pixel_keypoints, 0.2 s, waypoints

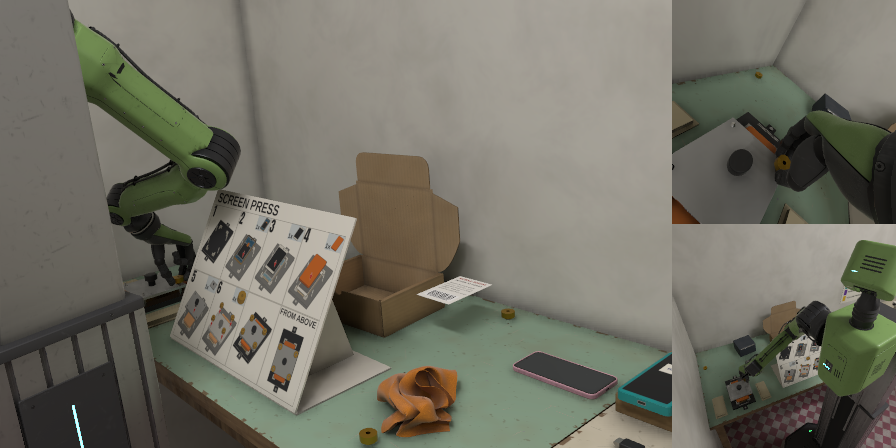R -353 118 1539, 11 96 26, 66 -27 70, 18, tips 12 32 124, 24 64 125, 7 66 125, -10 40 60. Base. Camera 528, -10 -96 -26

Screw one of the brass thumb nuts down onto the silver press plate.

R334500501340581501344574499t503503500i500499500m500498500r500500506 B500500500
